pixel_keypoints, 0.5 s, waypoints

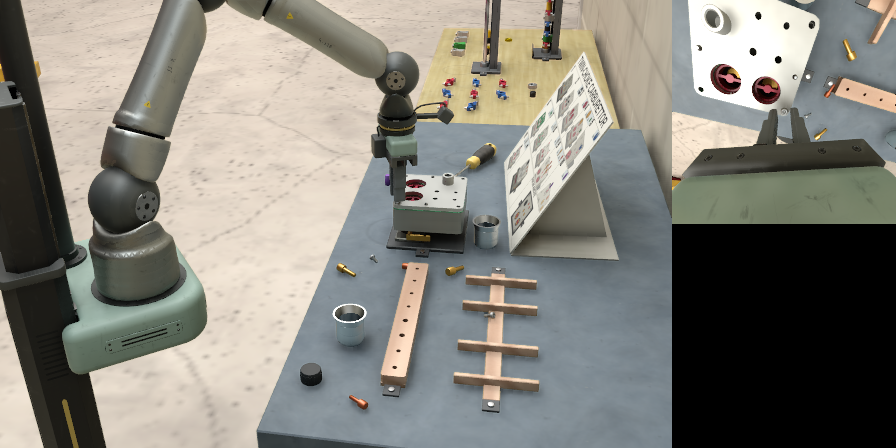R 114 -60 1465, 4 88 46, 16 45 -88, 18. Base. Camera 746, -4 -88 -47

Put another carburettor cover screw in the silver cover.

R561360499551448492571452507 B500500500
